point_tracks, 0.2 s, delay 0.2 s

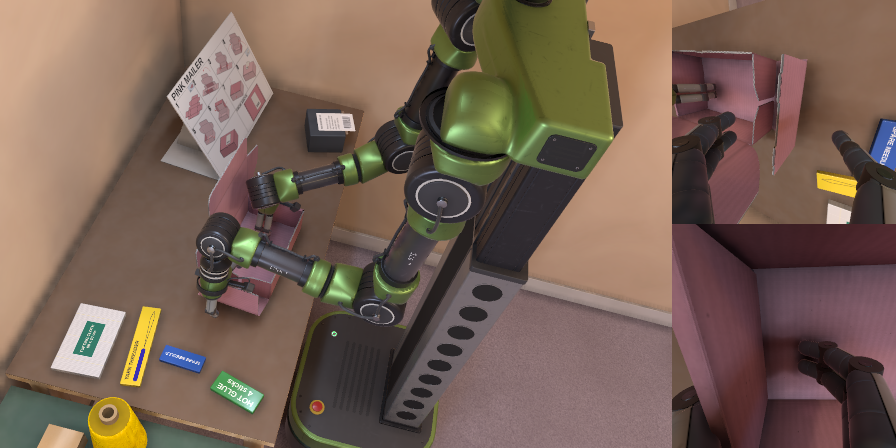R -189 -3 1689, -14 58 80, -23 77 -59, 47, tips 0 -42 145, 12 24 144, -12 22 144. L -257 147 1410, -1 26 97, -33 91 -25, 106, tips 0 63 146, 12 -61 147, -12 -60 147. Base. Camera 1372, 14 -60 -79
0: (268.8, 195.2, 1.592)
1: (270.1, 212.6, 1.709)
2: (262.9, 231.4, 1.669)
3: (0.000, -0.042, 0.145)
4: (0.012, 0.024, 0.144)
5: (-0.012, 0.022, 0.144)
10: (214.1, 277.6, 1.294)
11: (213.4, 312.4, 1.394)
12: (233.7, 261.2, 1.425)
13: (0.000, 0.063, 0.146)
14: (0.012, -0.061, 0.147)
15: (-0.012, -0.060, 0.147)
base: (0.000, 0.000, 0.000)

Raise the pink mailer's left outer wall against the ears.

0: (268.9, 198.2, 1.598)
1: (270.9, 214.1, 1.717)
2: (262.9, 235.1, 1.673)
3: (0.000, -0.040, 0.145)
4: (0.012, 0.033, 0.147)
5: (-0.012, 0.031, 0.147)
10: (205.4, 303.0, 1.307)
11: (213.5, 319.6, 1.432)
12: (229.9, 266.6, 1.420)
13: (0.000, 0.065, 0.146)
14: (0.012, -0.064, 0.147)
15: (-0.012, -0.064, 0.147)
